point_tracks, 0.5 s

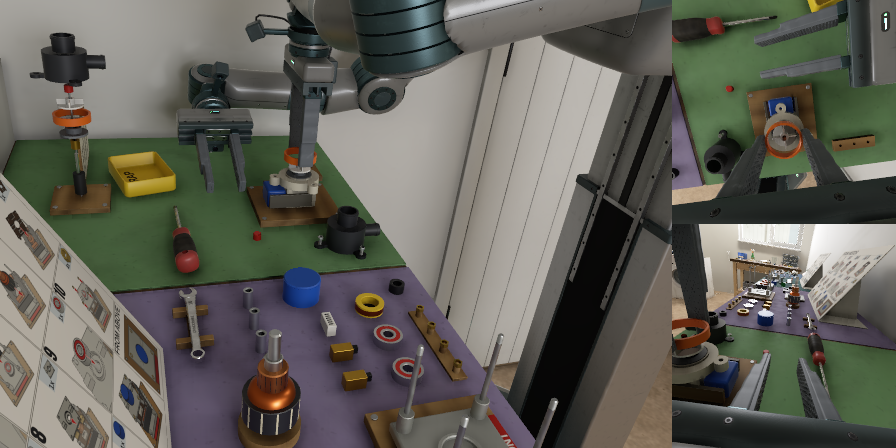R -182 -69 972, 25 75 -61, -95 6 -31, 40. L -60 -122 996, -10 87 48, -30 -49 82, 54. Base. Camera 484, 10 -87 -48
0: (215.3, 133.4, 1.045)
1: (242.8, 180.7, 0.982)
2: (206.0, 182.2, 0.963)
10: (305.4, 81.0, 0.938)
11: (294.4, 142.7, 1.026)
12: (305.5, 159.8, 0.966)
base: (0.000, 0.000, 0.000)

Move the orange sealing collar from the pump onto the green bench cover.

0: (215.3, 133.4, 1.045)
1: (242.8, 180.6, 0.982)
2: (206.1, 182.2, 0.963)
10: (300.8, 92.5, 0.854)
11: (290.2, 160.0, 0.938)
12: (300.4, 177.0, 0.885)
